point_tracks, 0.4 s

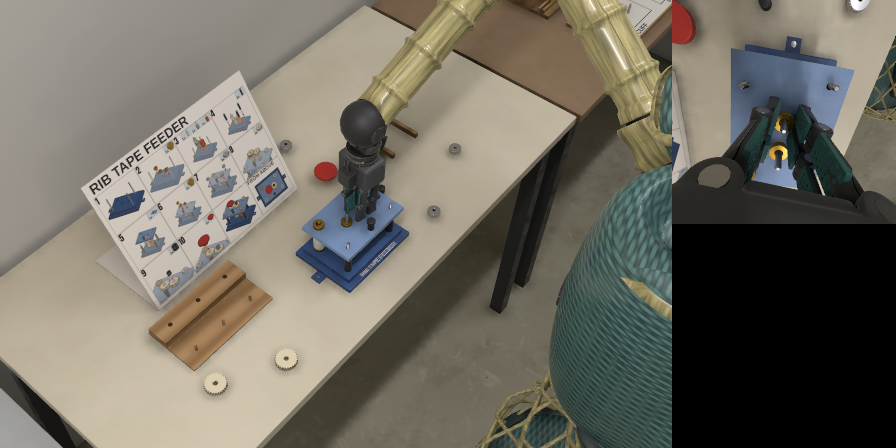R 49 -39 1789, -1 63 78, 67 58 -46, 20. Base. Camera 1486, 0 -63 -78
0: (360.9, 163.7, 1.696)
1: (352.6, 198.4, 1.798)
2: (365.9, 209.5, 1.780)
base: (0.000, 0.000, 0.000)

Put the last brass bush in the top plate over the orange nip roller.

0: (360.9, 163.3, 1.695)
1: (350.9, 196.5, 1.800)
2: (367.8, 210.6, 1.777)
